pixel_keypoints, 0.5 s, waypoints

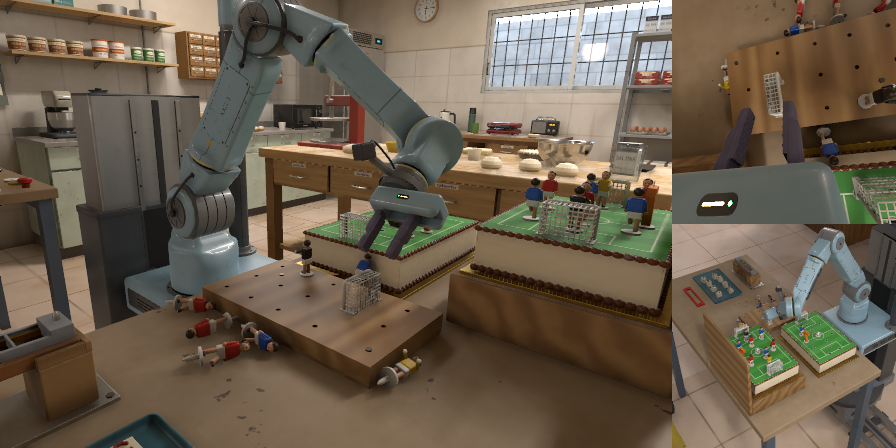R 46 26 595, -51 77 -39, -76 -18 63, 35. Base. Camera 286, 1 -96 -27

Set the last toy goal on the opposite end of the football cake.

R557473476533583474501566475
